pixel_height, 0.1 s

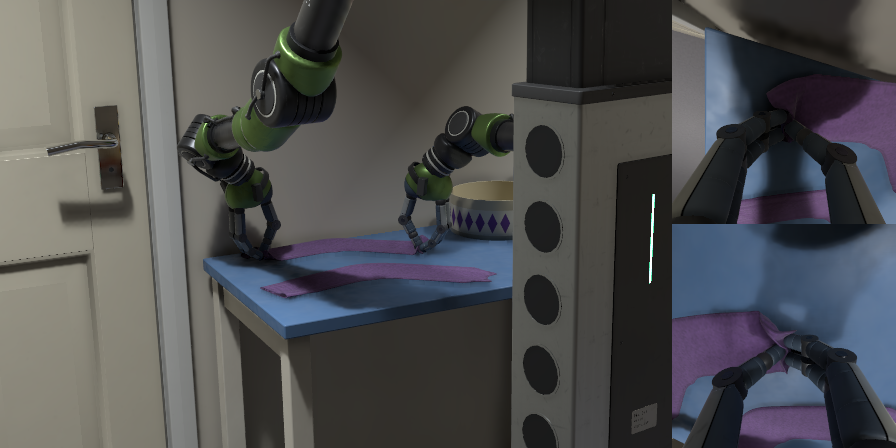R 146 510 1892, -11 99 5, 91 12 -40, 0, tips 0 -7 146, 12 8 146, -12 8 146. L -160 505 1855, 10 99 7, 83 -12 54, 0, tips 0 9 146, 12 -6 147, -12 -6 147. Camera 528, -1 24 97, 100 3 0

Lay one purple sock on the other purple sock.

R422234032500500500500t500499500i500495500m500496501 L257231058500500500500t500497499i500503499m500505499
